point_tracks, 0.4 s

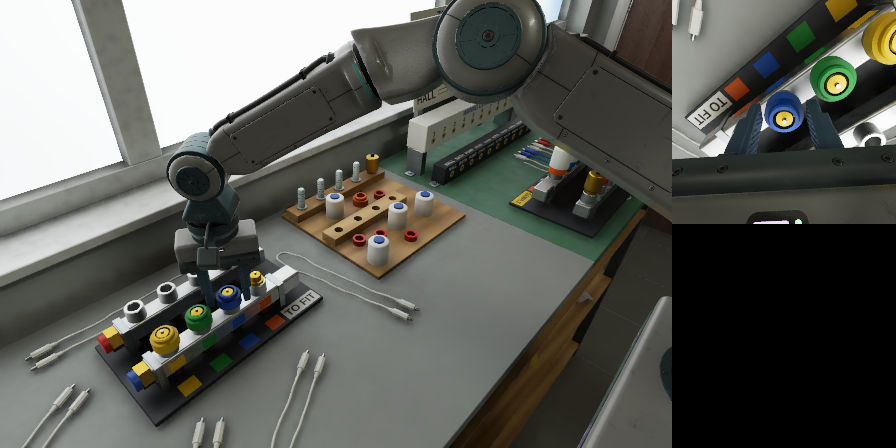R -168 110 670, 0 81 58, -97 15 -21, 44. Base. Camera 571, 0 -82 -58
0: (214.8, 231.6, 0.601)
1: (248.0, 289.7, 0.677)
2: (206.0, 297.2, 0.664)
base: (0.000, 0.000, 0.000)

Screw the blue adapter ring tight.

0: (215.4, 231.6, 0.602)
1: (240.8, 281.0, 0.694)
2: (213.1, 306.4, 0.649)
